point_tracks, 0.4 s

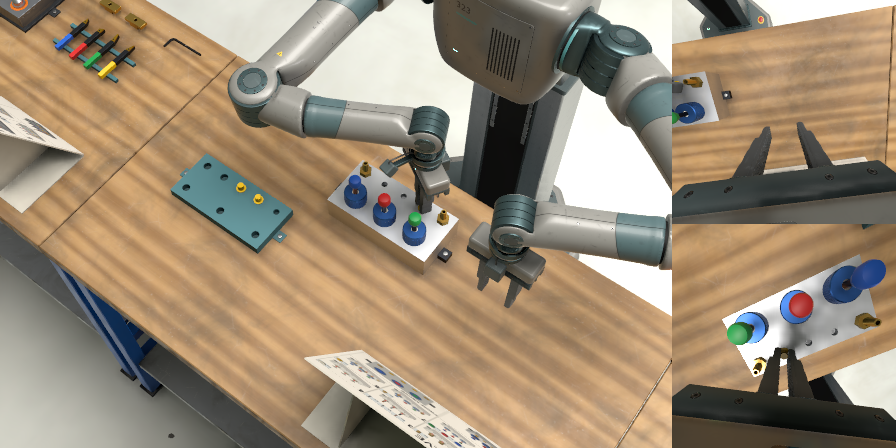R 181 -42 1894, 5 50 86, -34 -80 49, 12. L 298 125 1694, 4 50 86, 79 52 -34, 48. Base. Camera 1701, -4 -50 -86
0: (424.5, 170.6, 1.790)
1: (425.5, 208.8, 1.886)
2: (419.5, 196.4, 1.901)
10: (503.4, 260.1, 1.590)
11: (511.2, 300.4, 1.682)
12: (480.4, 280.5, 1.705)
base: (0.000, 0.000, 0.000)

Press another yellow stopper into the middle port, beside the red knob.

0: (424.2, 166.8, 1.780)
1: (426.0, 208.1, 1.872)
2: (417.4, 190.3, 1.895)
10: (503.2, 260.2, 1.590)
11: (511.1, 300.5, 1.682)
12: (480.2, 280.7, 1.705)
